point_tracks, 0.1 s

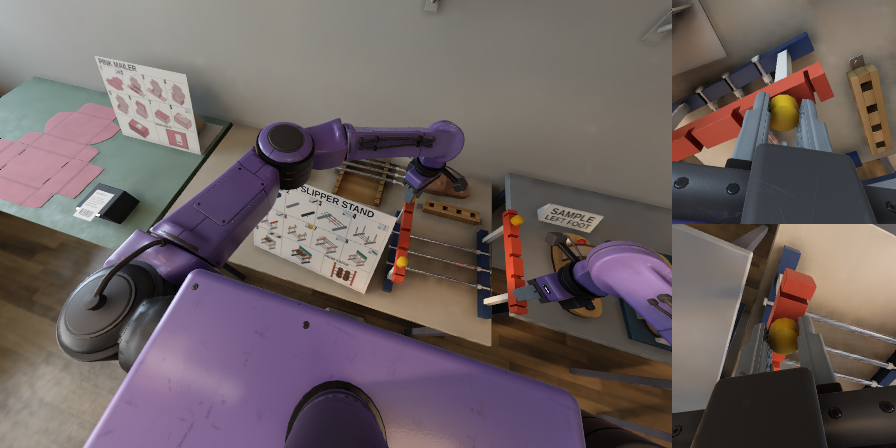R 464 167 544, 0 45 89, -97 22 -11, 26. L 230 -85 672, 0 46 89, 80 -53 27, 26. Base. Head 17 63. Camera 752, 0 -45 -89
0: (572.5, 280.8, 0.437)
1: (534.0, 289.4, 0.547)
2: (517.5, 294.1, 0.542)
10: (425.9, 167.8, 0.565)
11: (416.9, 191.0, 0.678)
12: (406.0, 198.6, 0.666)
base: (0.000, 0.000, 0.000)
head: (0.300, 1.100)

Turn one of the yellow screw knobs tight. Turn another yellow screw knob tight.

0: (572.6, 280.8, 0.437)
1: (532.9, 290.7, 0.545)
2: (518.8, 292.9, 0.543)
10: (425.6, 167.8, 0.565)
11: (416.0, 192.2, 0.676)
12: (406.4, 197.4, 0.668)
head: (0.297, 1.099)
